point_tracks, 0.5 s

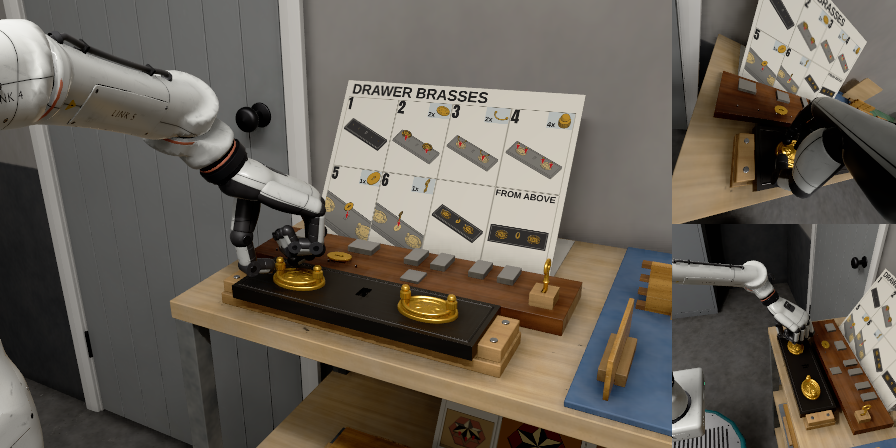R -78 70 976, 4 93 37, 87 -21 45, 8, tips 24 45 154, 25 88 157, 9 62 105, -14 57 94, -30 56 85. Base. Camera 471, -3 -93 -37
0: (276.3, 193.5, 0.931)
1: (273.1, 273.3, 0.969)
2: (290.6, 268.5, 0.982)
3: (0.024, 0.045, 0.154)
4: (0.025, 0.088, 0.157)
5: (0.009, 0.062, 0.105)
6: (-0.014, 0.057, 0.094)
7: (-0.030, 0.056, 0.085)
base: (0.000, 0.000, 0.000)

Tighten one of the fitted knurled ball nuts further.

0: (276.3, 193.4, 0.932)
1: (274.8, 272.8, 0.970)
2: (288.9, 269.0, 0.981)
3: (0.024, 0.047, 0.154)
4: (0.027, 0.078, 0.157)
6: (-0.014, 0.057, 0.093)
7: (-0.030, 0.056, 0.084)
